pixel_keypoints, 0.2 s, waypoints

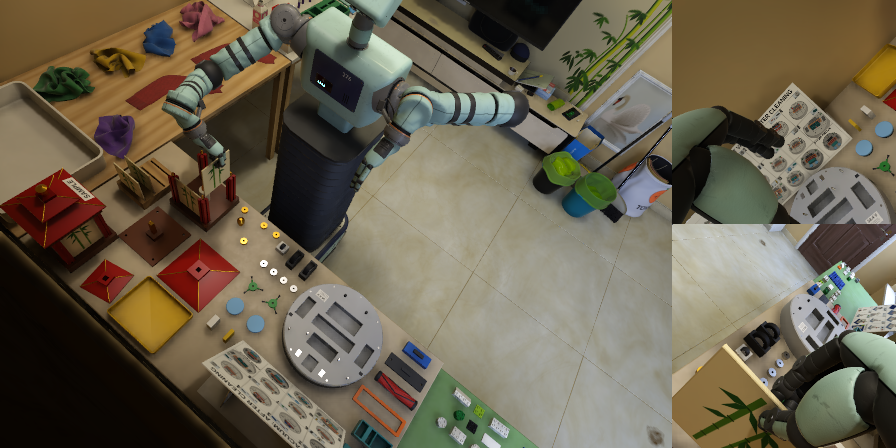R -367 -190 1208, -21 45 87, 83 55 -8, 0, tips 13 34 104, 18 46 104, 4 46 103. L 74 -124 992, -23 49 84, 58 -63 52, 81, tips 13 10 103, 18 -89 104, 3 -90 105. Base. Camera 1320, 22 -48 -85

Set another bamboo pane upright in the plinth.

R377369501t501513495i500494497m500494497 L543378500539409500517442500
